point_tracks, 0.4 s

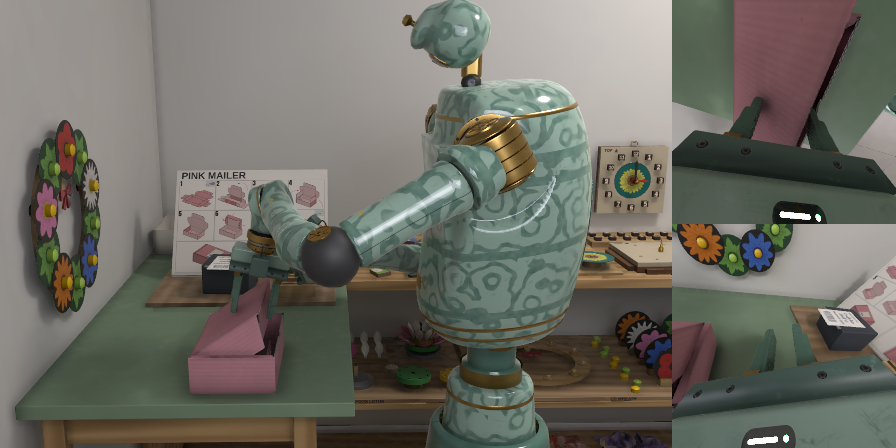R -150 92 1660, -94 17 30, 14 -60 79, 24. L -160 162 1430, -19 96 21, 98 19 5, 58. Base. Camera 600, -1 -97 -22
0: (318.0, 256.4, 1.624)
1: (265.3, 271.1, 1.642)
2: (269.6, 258.4, 1.677)
10: (262.3, 247.9, 1.405)
11: (271.6, 311.4, 1.432)
12: (231.2, 303.9, 1.429)
base: (0.000, 0.000, 0.000)

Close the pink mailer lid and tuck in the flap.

0: (294.0, 253.0, 1.634)
1: (251.2, 268.5, 1.693)
2: (255.3, 251.1, 1.713)
10: (276.4, 262.9, 1.410)
11: (282.8, 327.0, 1.439)
12: (237.2, 314.7, 1.433)
